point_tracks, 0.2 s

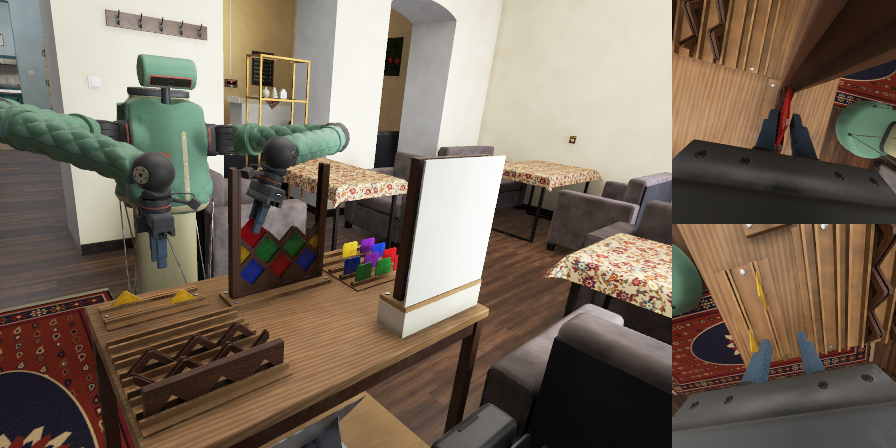R -415 83 944, -8 95 31, 62 29 -73, 36. L -219 9 1073, -34 94 7, -63 -28 72, 19. Base. Camera 554, 8 -95 -31
0: (155.1, 209.6, 0.907)
1: (154.5, 254.4, 0.965)
2: (161.8, 262.9, 0.924)
10: (267.6, 183.8, 1.064)
11: (249.3, 224.2, 1.087)
12: (256.3, 228.4, 1.059)
base: (0.000, 0.000, 0.000)

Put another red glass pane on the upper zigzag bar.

0: (155.2, 209.5, 0.907)
1: (154.5, 254.4, 0.965)
2: (161.8, 262.8, 0.924)
10: (267.7, 183.9, 1.064)
11: (248.6, 223.8, 1.090)
12: (257.1, 229.0, 1.056)
